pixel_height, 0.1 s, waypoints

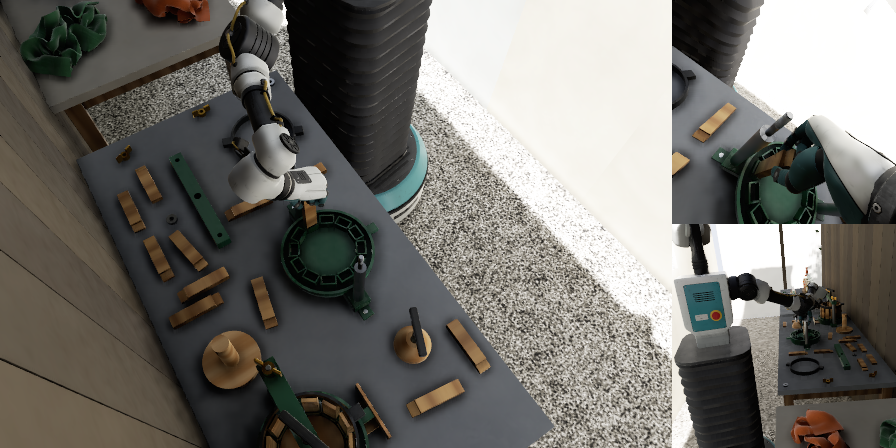R -72 955 589, 1 100 2, 85 -2 53, 13, tips 15 28 124, 15 66 125, 6 45 63, -10 43 56, -22 42 51. Base. Camera 1104, -1 87 48, 100 1 0

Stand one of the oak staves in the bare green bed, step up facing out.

R306203131500500500487t501512497i502487496m500500500r501499501l500500500 B500500500
